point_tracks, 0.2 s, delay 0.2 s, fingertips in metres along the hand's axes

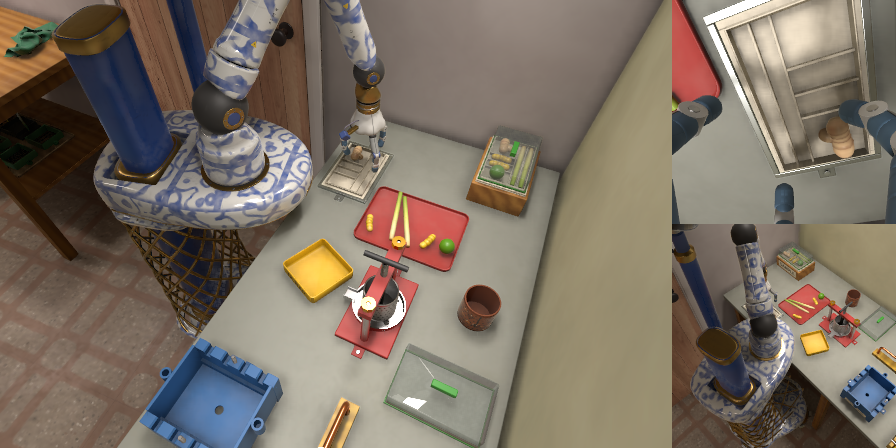R 87 -198 1191, 4 64 77, -28 -73 62, 100, tips 0 -62 147, 48 28 147, -49 29 147. Base. Camera 882, 0 -63 -78
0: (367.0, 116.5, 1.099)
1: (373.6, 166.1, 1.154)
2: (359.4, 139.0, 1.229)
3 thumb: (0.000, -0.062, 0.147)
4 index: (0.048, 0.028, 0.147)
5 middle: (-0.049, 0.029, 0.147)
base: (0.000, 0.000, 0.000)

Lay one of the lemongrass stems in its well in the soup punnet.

0: (372.3, 127.1, 1.072)
1: (383.0, 172.2, 1.136)
2: (364.6, 154.3, 1.190)
3 thumb: (0.000, -0.049, 0.147)
4 index: (0.032, 0.019, 0.139)
5 middle: (-0.034, 0.019, 0.140)
